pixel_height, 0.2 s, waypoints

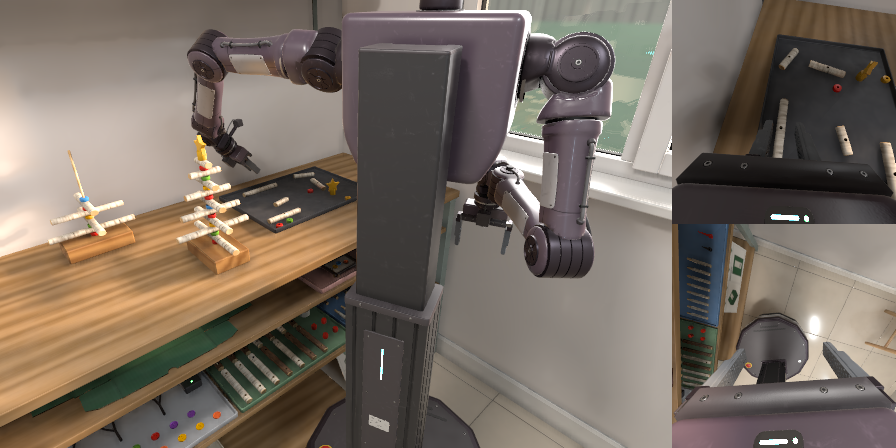R 386 588 989, 0 100 0, 90 0 -43, 110. L -296 509 1389, 47 74 48, 71 0 -70, 31. Base. Camera 611, -1 47 88, 100 1 0

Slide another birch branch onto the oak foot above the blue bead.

R479243023500500500500 L258178056500505500500 B500500500
